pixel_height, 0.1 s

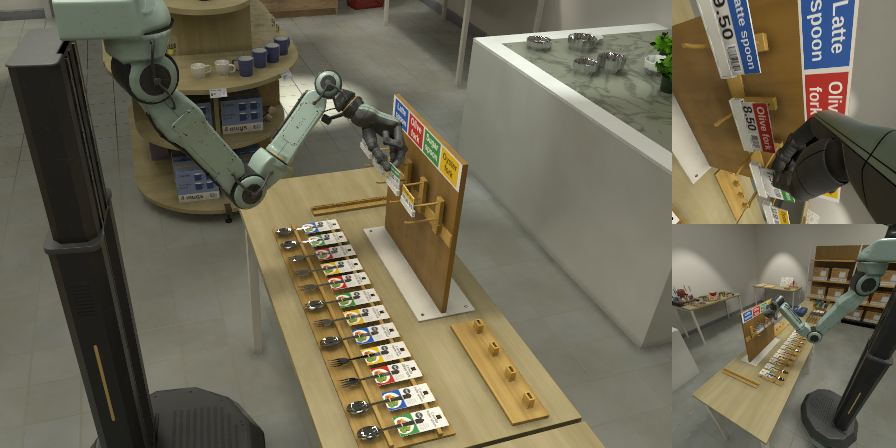R 158 819 1519, 25 69 -68, 92 5 38, 0, tips 20 49 148, 31 66 149, 8 64 150, -14 52 68. Base. Camera 1201, 1 55 83, 100 -2 0

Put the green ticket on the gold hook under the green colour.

R388163382501501500500t501518493i498492497m499490495r500499501 B500500500
